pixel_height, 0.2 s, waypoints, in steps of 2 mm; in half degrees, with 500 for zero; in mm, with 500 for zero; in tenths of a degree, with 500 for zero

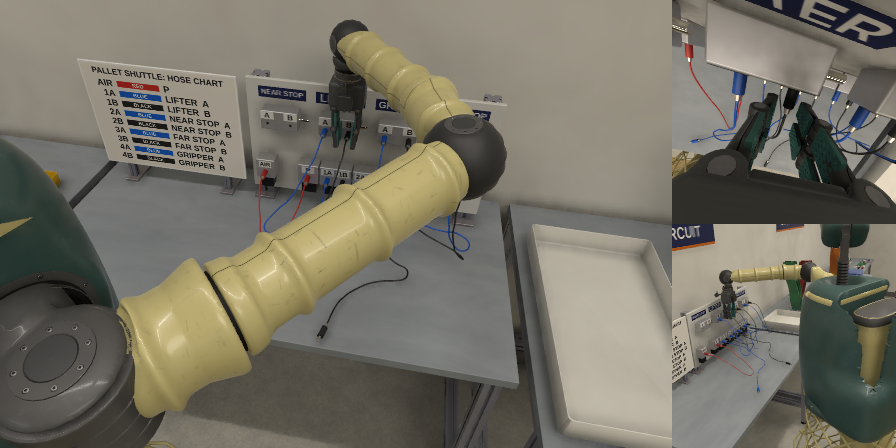R 43 602 1027, 0 100 2, 98 0 -19, 28. Base. Camera 1665, 2 65 76, 100 -3 0

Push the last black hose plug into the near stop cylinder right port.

R344135539500498500500 B500500500
